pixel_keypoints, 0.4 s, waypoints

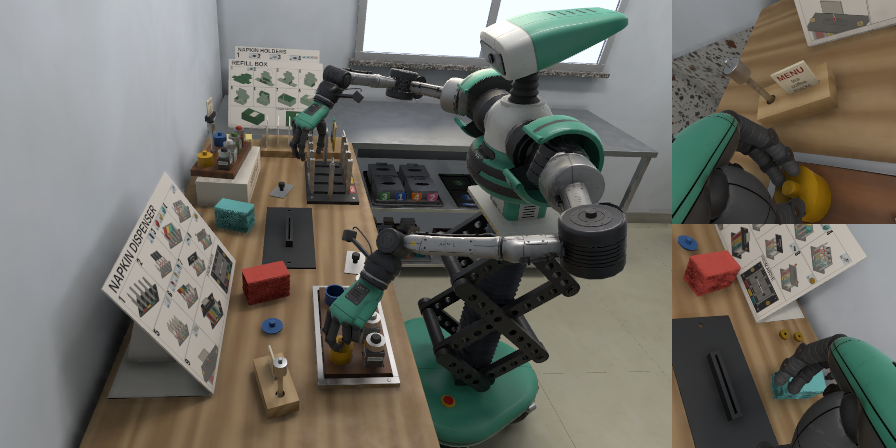R -74 -202 1290, -7 85 53, -71 33 -63, 51, tips 15 13 124, 24 80 125, 6 80 125, -10 40 66, -22 39 59. L 12 230 919, -8 84 53, 72 -32 62, 18, tips 15 -30 124, 24 -63 125, 6 -63 125, -10 -41 60, -22 -40 54. Base. Camera 751, 7 -85 -53

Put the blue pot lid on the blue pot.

R475331500481388498465396502t500500500i500500500m500500500r500500499l500500500 L499575493503636496485652491t500504500i499495500m500495500r500502505l500500503 B500500500
